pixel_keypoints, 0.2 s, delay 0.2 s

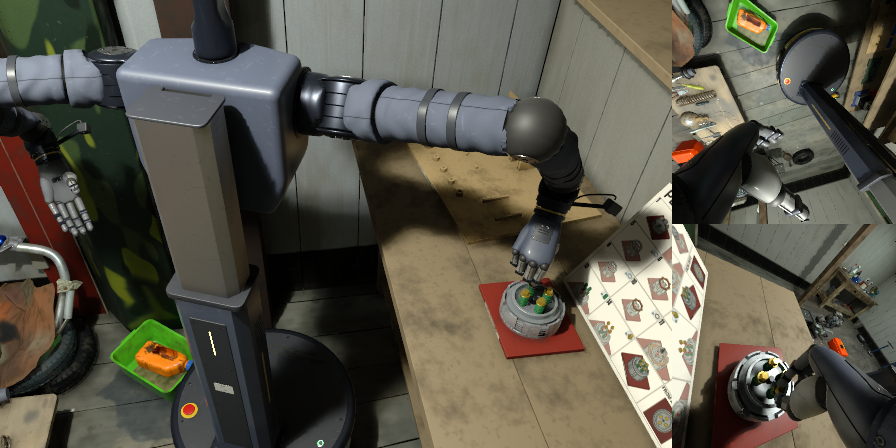R 401 115 1192, 1 72 69, -49 61 -63, 0, tips 12 34 124, 16 55 125, 7 44 67, -10 42 60, -21 40 54. L -576 -33 1332, 59 61 -52, 9 -70 -71, 96, tips 15 12 123, 21 -106 124, 4 -106 125, -13 -107 122, -28 -104 102. Base. Camera 1798, -1 -73 -69

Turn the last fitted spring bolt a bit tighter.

R710521501697579500694586503t508522491i503482491m500501498r499500499l500500499 L228432500 B500500500
